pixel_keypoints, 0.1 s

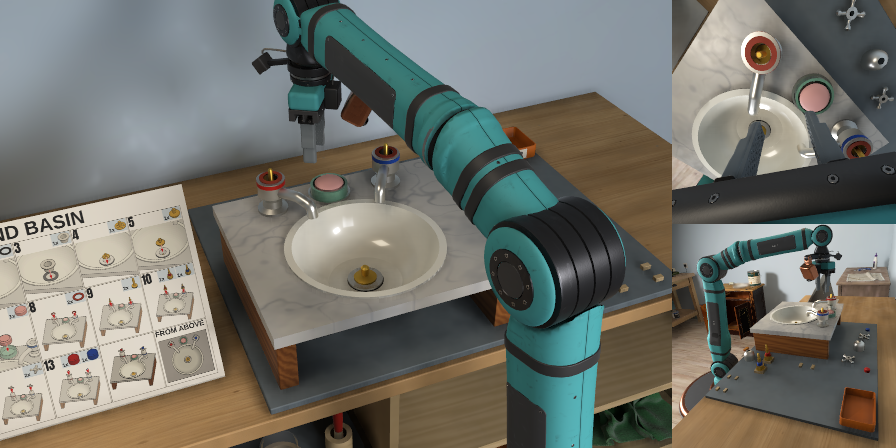R -36 -126 1339, 3 81 58, 21 -57 79, 47. Camera 924, -3 -81 -58

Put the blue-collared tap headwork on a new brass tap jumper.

R518287498519404498520372499
